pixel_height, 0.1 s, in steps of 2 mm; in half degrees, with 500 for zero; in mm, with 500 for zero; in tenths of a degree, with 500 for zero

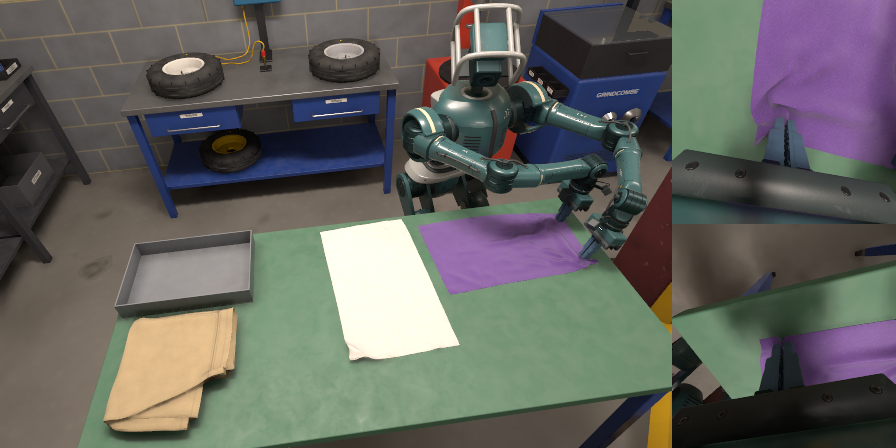R 716 988 1041, -16 99 -2, 13 0 -99, 2. L 725 987 872, -26 96 -4, -12 1 99, 3. Base. Camera 1823, -3 69 73, 100 5 0

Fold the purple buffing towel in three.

R560217416501500500503 L584253416501500500503
